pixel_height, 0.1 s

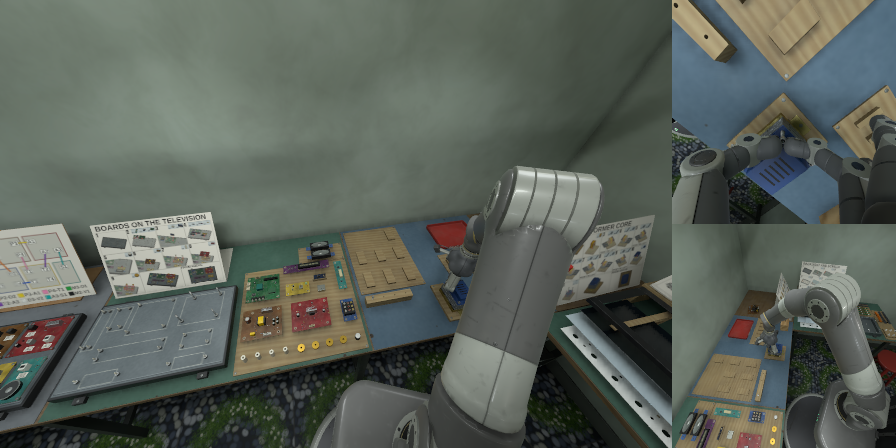R 433 741 479, -1 100 4, 56 -3 83, 1, tips 0 -15 158, 30 110 168, 0 10 160, -30 110 168. Base. Camera 824, 0 68 73, 100 0 0

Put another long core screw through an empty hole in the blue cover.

R448280081500500500499t500503498i500500501m500497498r500500501 B500500500
